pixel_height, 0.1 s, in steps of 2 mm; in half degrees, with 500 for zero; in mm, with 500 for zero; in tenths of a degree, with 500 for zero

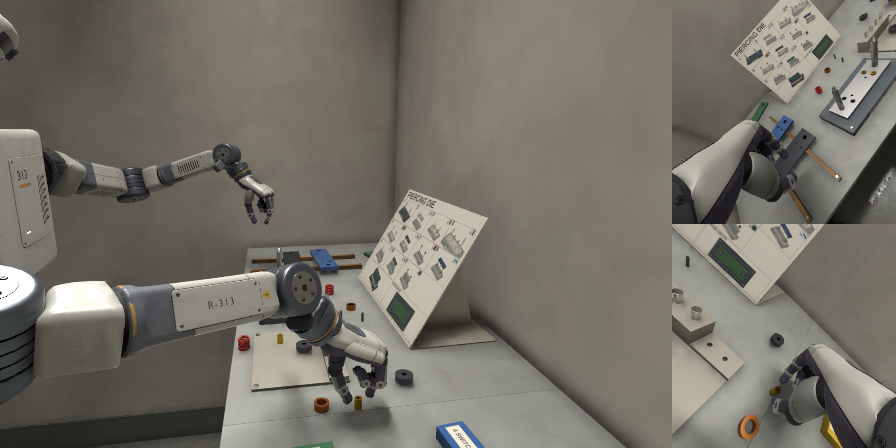R 36 400 582, 4 100 2, 94 -5 33, 11, tips 15 28 124, 15 65 125, 7 44 74, -10 40 66, -21 39 60. L -231 266 1251, 0 100 0, -98 0 18, 11, tips 15 -28 124, 15 -66 125, 6 -43 74, -10 -40 66, -21 -39 59. Base. Camera 1209, 0 22 98, 100 0 0

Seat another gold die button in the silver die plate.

R358396401500500500494t500504500i500496500m500500500l500500500 L259219472500500500499t500500500i500501500m500500500r500500500l500500499 B500500500
